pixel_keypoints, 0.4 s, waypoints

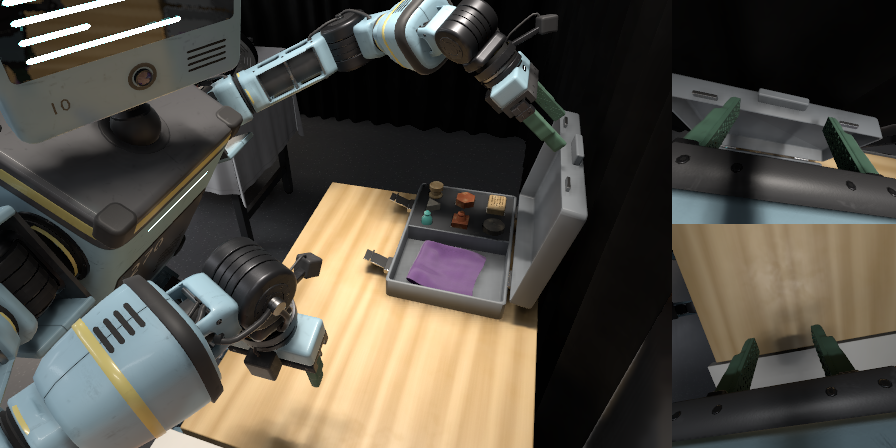R -59 191 610, 12 64 75, 95 16 -29, 61. L 349 -155 737, 74 65 19, -34 60 -72, 95. Base. Camera 667, -7 -77 -63

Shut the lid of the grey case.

R433650500427704500483727500 L689304509740410509737358509 B500500500
